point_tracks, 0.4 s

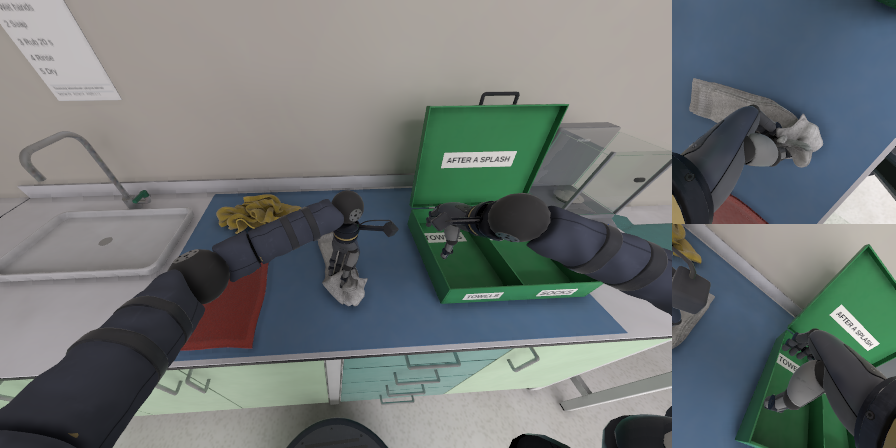R 252 33 554, 0 63 78, -6 -77 63, 80, tips 15 -1 124, 21 94 125, 3 95 125, -13 95 122, -28 96 107. L 23 156 602, -22 97 6, -26 0 -97, 0, tips 13 -39 126, 23 -53 126, 3 -53 126, -13 -47 122, -28 -49 109. Base. Head -6 43. Camera 1477, 0 -73 -68
0: (457.6, 202.3, 0.461)
1: (444.2, 253.8, 0.523)
2: (430.3, 220.8, 0.586)
3: (0.015, -0.001, 0.124)
4: (0.021, 0.094, 0.125)
5: (0.003, 0.095, 0.125)
6: (-0.013, 0.095, 0.122)
7: (-0.028, 0.096, 0.107)
10: (353.7, 237.6, 0.595)
11: (342.8, 281.8, 0.593)
12: (344.4, 280.0, 0.612)
13: (0.013, -0.039, 0.126)
14: (0.023, -0.053, 0.126)
15: (0.003, -0.053, 0.126)
16: (-0.013, -0.047, 0.122)
17: (-0.028, -0.049, 0.109)
base: (0.000, 0.000, 0.000)
head: (-0.099, 0.750)

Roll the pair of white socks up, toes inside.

0: (457.8, 202.3, 0.461)
1: (444.3, 253.9, 0.522)
2: (430.4, 220.8, 0.585)
4: (0.021, 0.095, 0.125)
5: (0.004, 0.095, 0.125)
7: (-0.027, 0.096, 0.107)
10: (355.9, 235.0, 0.641)
11: (345.0, 276.8, 0.616)
12: (346.3, 276.2, 0.638)
13: (0.015, -0.037, 0.124)
14: (0.021, -0.060, 0.127)
15: (0.004, -0.058, 0.125)
16: (-0.013, -0.054, 0.122)
17: (-0.028, -0.060, 0.109)
